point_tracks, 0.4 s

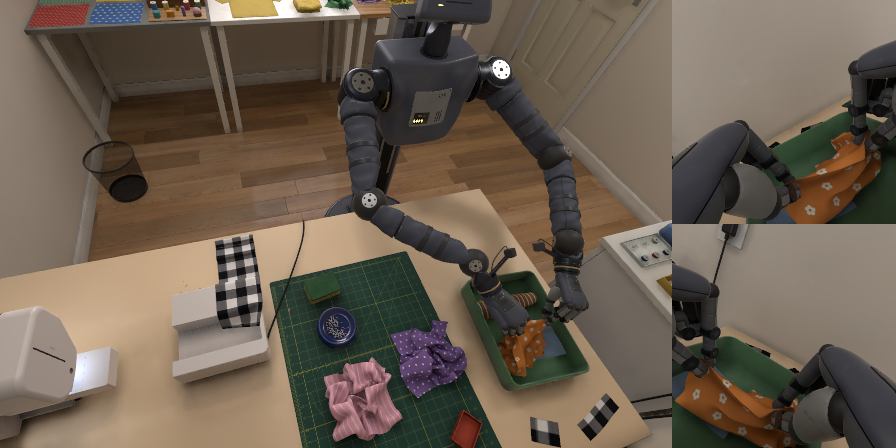R 480 281 884, 37 74 57, 39 43 -81, 0, tips 11 37 125, 17 50 125, 6 45 62, -10 43 56, -22 42 51. L 582 264 905, -31 85 42, -13 -48 87, 0, tips 17 -38 125, 17 -50 125, 6 -45 63, -10 -43 56, -22 -42 51. Base. Camera 1677, 8 -58 -81
0: (512.2, 301.3, 0.815)
1: (511.8, 325.7, 0.892)
2: (518.0, 330.9, 0.875)
3: (0.011, 0.037, 0.125)
4: (0.017, 0.050, 0.125)
5: (0.006, 0.045, 0.062)
6: (-0.010, 0.043, 0.056)
7: (-0.022, 0.042, 0.051)
10: (574.7, 285.4, 0.855)
11: (545.1, 316.7, 0.914)
12: (550.2, 322.0, 0.897)
13: (0.017, -0.038, 0.125)
14: (0.017, -0.050, 0.125)
15: (0.006, -0.045, 0.063)
16: (-0.010, -0.043, 0.056)
17: (-0.022, -0.042, 0.051)
base: (0.000, 0.000, 0.000)

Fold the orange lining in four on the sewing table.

0: (507.3, 299.7, 0.832)
1: (506.0, 321.9, 0.913)
2: (511.9, 327.1, 0.897)
3: (0.016, 0.052, 0.120)
4: (0.019, 0.037, 0.120)
6: (-0.010, 0.043, 0.055)
7: (-0.022, 0.042, 0.052)
10: (568.7, 283.8, 0.872)
11: (538.7, 312.9, 0.935)
12: (543.4, 318.3, 0.919)
13: (0.018, -0.063, 0.114)
14: (0.022, -0.026, 0.113)
17: (-0.021, -0.041, 0.051)
